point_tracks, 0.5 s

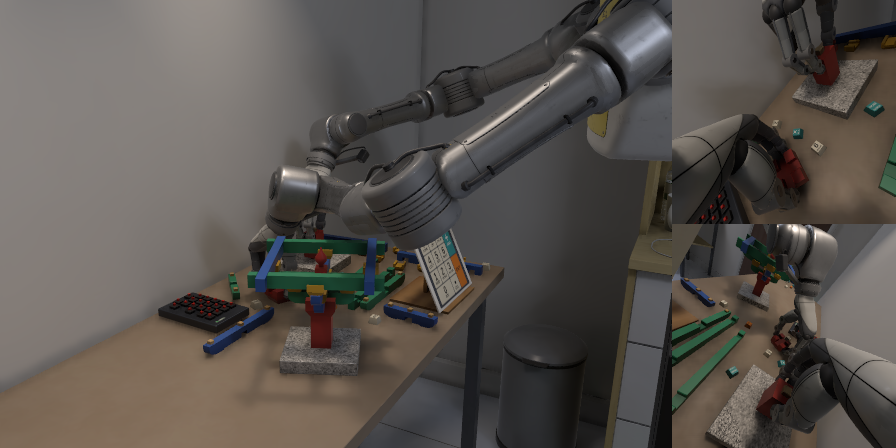R -49 23 1402, 1 96 28, -49 25 -83, 27, tips 15 29 134, 26 72 135, 7 72 135, -11 47 60. L -110 126 1258, 9 98 18, 61 9 -79, 44, tips 13 -19 134, 26 -80 135, 7 -80 135, -11 -43 72. Base. Camera 1288, 0 -96 -29
0: (311.2, 179.4, 1.368)
1: (318.1, 230.6, 1.421)
2: (306.8, 236.3, 1.382)
3: (0.015, 0.029, 0.134)
4: (0.026, 0.072, 0.135)
5: (0.007, 0.072, 0.135)
6: (-0.011, 0.047, 0.060)
10: (272.3, 227.5, 1.236)
11: (287.9, 290.4, 1.232)
12: (270.2, 284.9, 1.283)
13: (0.013, -0.019, 0.134)
14: (0.026, -0.080, 0.135)
15: (0.007, -0.080, 0.135)
16: (-0.011, -0.043, 0.072)
base: (0.000, 0.000, 0.000)

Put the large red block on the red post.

0: (311.4, 182.6, 1.370)
1: (316.7, 234.4, 1.418)
2: (308.9, 238.4, 1.391)
3: (0.014, 0.043, 0.130)
4: (0.025, 0.065, 0.133)
5: (0.006, 0.066, 0.133)
6: (-0.011, 0.046, 0.060)
10: (272.0, 227.4, 1.236)
11: (285.1, 289.6, 1.240)
12: (272.2, 285.5, 1.277)
13: (0.014, -0.035, 0.131)
14: (0.025, -0.073, 0.134)
15: (0.006, -0.074, 0.133)
16: (-0.011, -0.043, 0.069)
